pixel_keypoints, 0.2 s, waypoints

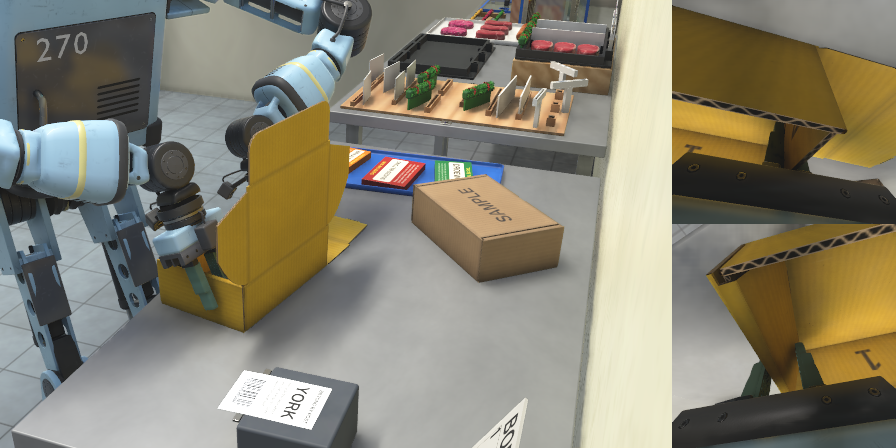R -179 108 1173, 34 91 23, 49 -38 78, 30. L -74 42 1375, 34 91 23, 49 -38 79, 3. Base. Camera 659, 2 -90 -44

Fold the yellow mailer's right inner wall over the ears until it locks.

R348503495369621495387602491 L433449504462537506453546503 B500500500
